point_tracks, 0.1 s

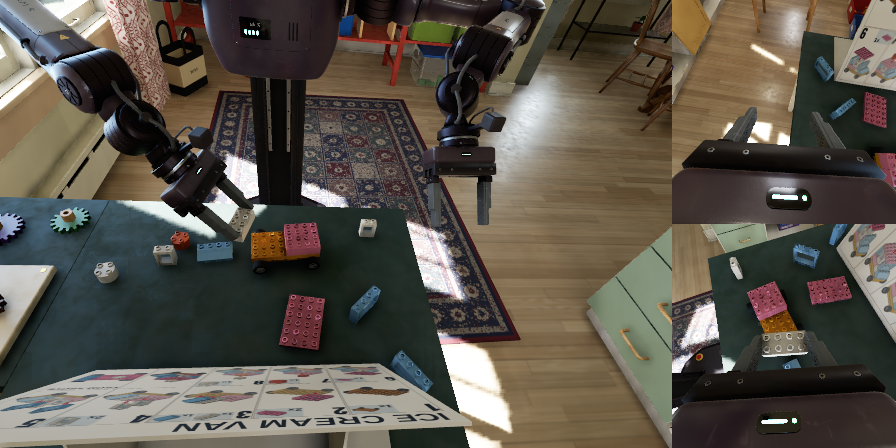R -173 -9 619, 59 64 49, -17 70 -69, 62. L 213 -9 602, 3 100 3, -98 3 -17, 77. Base. Camera 553, 10 -69 -72
0: (182.6, 169.9, 0.559)
1: (245.7, 202.8, 0.647)
2: (228.5, 234.9, 0.590)
10: (457.6, 147.9, 0.598)
11: (432.5, 218.9, 0.594)
12: (484.5, 217.1, 0.611)
base: (0.000, 0.000, 0.000)

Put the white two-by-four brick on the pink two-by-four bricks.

0: (198.4, 177.2, 0.556)
1: (257.4, 206.2, 0.649)
2: (250.2, 235.0, 0.599)
10: (457.6, 147.7, 0.598)
11: (432.6, 218.8, 0.593)
12: (484.6, 217.0, 0.610)
